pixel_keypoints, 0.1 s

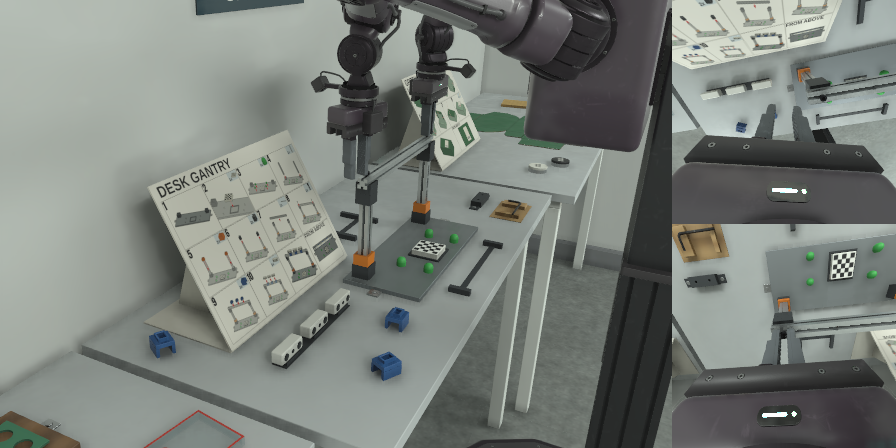R 211 -218 1512, -2 92 39, -47 34 -81, 9. L 36 -98 1184, -2 92 38, 69 -27 68, 24. Base. Camera 1399, 2 -92 -39

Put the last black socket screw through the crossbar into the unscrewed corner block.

R593281501593358497586360505 L529304524535398521518404524 B500500500
